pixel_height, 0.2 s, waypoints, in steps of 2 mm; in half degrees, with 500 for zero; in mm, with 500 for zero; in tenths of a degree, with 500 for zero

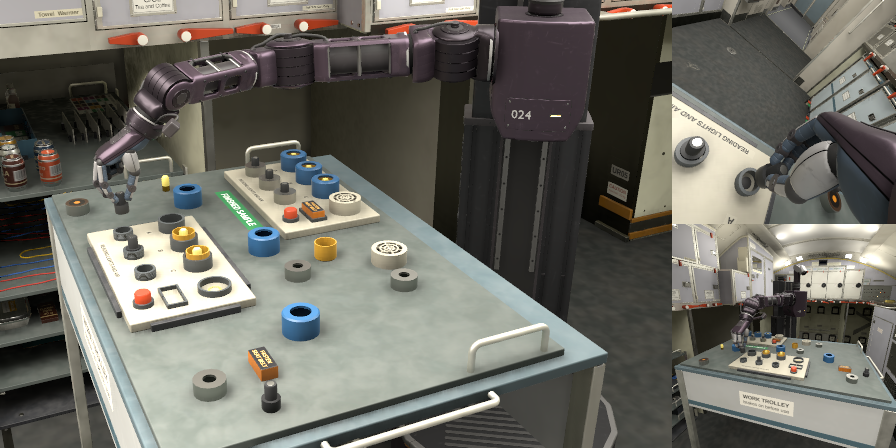R -364 532 1307, 0 100 0, -96 0 -29, 9, tips 13 27 104, 20 47 105, 5 49 105, -8 36 47, -18 35 43. Base. Camera 1438, 0 41 91, 100 0 0

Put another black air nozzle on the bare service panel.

R118198449501500501491t500508498i499496499m500496499r500500500l501500500
